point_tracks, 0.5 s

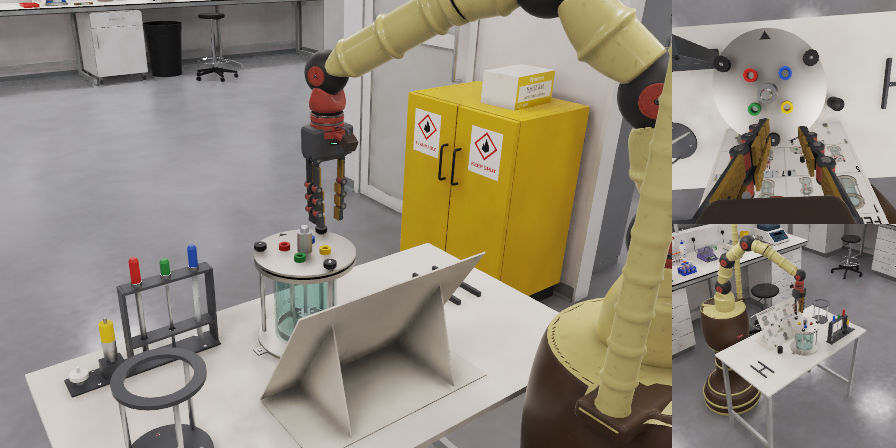R -17 -24 1267, 0 91 41, 83 -22 50, 39. Base. Camera 810, 1 -91 -41
0: (326.4, 154.0, 1.218)
1: (314.3, 214.4, 1.253)
2: (338.8, 208.1, 1.282)
base: (0.000, 0.000, 0.000)

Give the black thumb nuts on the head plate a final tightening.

0: (328.5, 187.5, 1.196)
1: (319.8, 249.7, 1.224)
2: (338.5, 239.4, 1.266)
